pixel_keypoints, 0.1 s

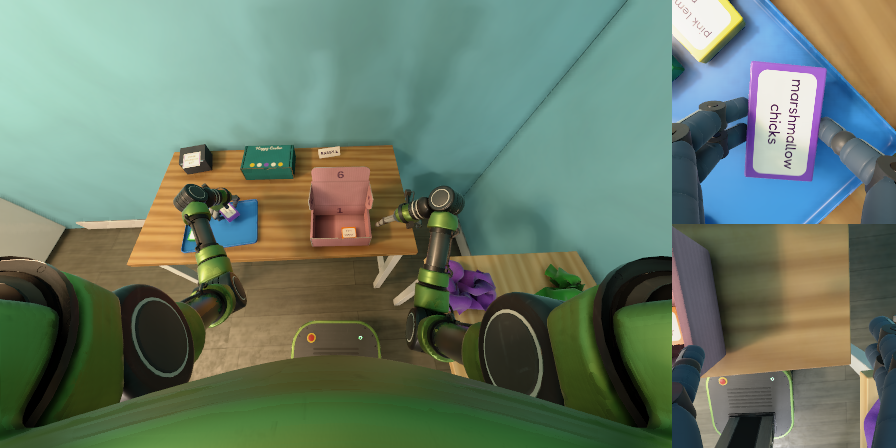R 233 -2 834, -1 26 96, 100 -2 2, 126, tips 0 -75 145, 12 74 147, -12 74 146. L -458 -58 946, -20 30 93, 68 -64 35, 50, tips 0 34 145, 12 -34 147, -12 -34 146. Base. Head 0 61. Camera 848, 0 -49 -87

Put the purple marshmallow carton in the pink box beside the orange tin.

R571483500544499500579497500t500499500i500500500m500500500 L383458471398470472386482478t500489498i500510498m500510498 B500500500 E499500
